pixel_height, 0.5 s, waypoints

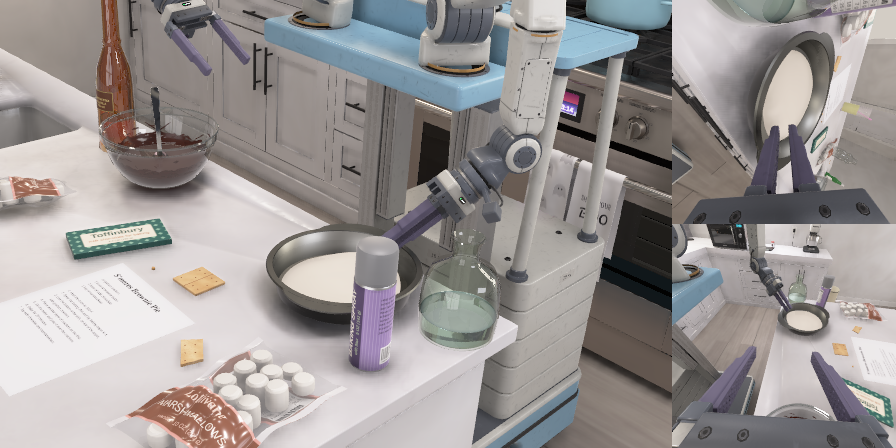R -174 483 1526, 64 52 -56, -67 3 -74, 80. L 124 675 1242, -76 63 -18, -52 -74 -42, 13. Camera 738, 2 46 89, 100 -5 0

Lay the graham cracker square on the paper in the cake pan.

R210129173504508506500 L424191147500500500500
